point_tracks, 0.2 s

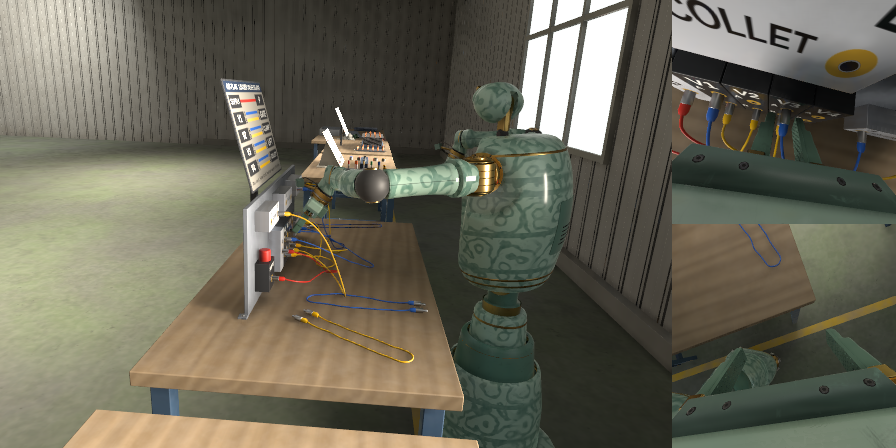R 436 -168 2020, -43 84 32, 20 -26 94, 110. L -128 12 1583, -60 76 25, 6 -27 96, 25. Base. Camera 1429, 4 -96 -27
0: (453.3, 157.8, 1.981)
1: (438.6, 185.9, 1.959)
2: (438.7, 180.3, 2.081)
10: (317.7, 198.5, 1.553)
11: (297.0, 224.7, 1.605)
12: (295.2, 228.5, 1.562)
base: (0.000, 0.000, 0.000)

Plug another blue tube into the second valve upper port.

0: (453.3, 157.8, 1.981)
1: (438.7, 185.9, 1.958)
2: (438.7, 180.3, 2.081)
10: (322.5, 194.0, 1.549)
11: (301.6, 220.5, 1.600)
12: (299.9, 224.1, 1.557)
